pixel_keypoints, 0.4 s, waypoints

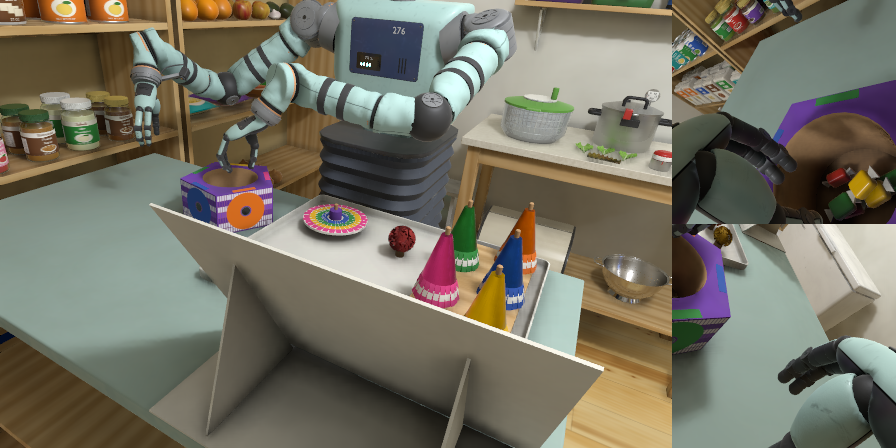R -421 -202 1034, -6 89 46, 6 46 -88, 66, tips 13 0 105, 18 78 106, 3 78 106. L -207 -127 976, -9 85 52, 93 -12 36, 34, tips 13 -16 105, 18 -63 106, 3 -63 106. Base. Camera 470, 6 -89 -45

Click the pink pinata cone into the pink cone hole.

R320298480339372480314387482t500500500i500500500m500500500 L447328416471414418433428391t500516499i500484499m501485499
